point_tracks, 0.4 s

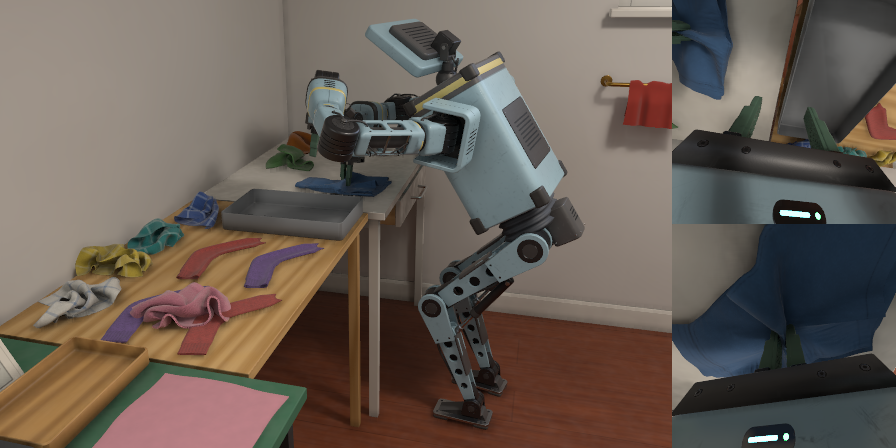R 33 -144 2304, -7 98 18, 91 14 -40, 8. L -58 -228 2050, -14 91 39, -31 33 -89, 60. Base. Camera 1489, -2 -93 -36
0: (347.1, 146.6, 2.282)
1: (341.0, 180.9, 2.309)
2: (348.3, 181.8, 2.298)
10: (321.3, 110.9, 2.003)
11: (311.7, 152.1, 2.014)
12: (320.3, 146.0, 2.085)
base: (0.000, 0.000, 0.000)

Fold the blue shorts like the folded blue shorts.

0: (347.2, 139.2, 2.275)
1: (341.3, 173.7, 2.302)
2: (348.2, 174.5, 2.292)
10: (321.2, 111.0, 2.003)
11: (311.6, 152.2, 2.014)
12: (320.2, 146.0, 2.085)
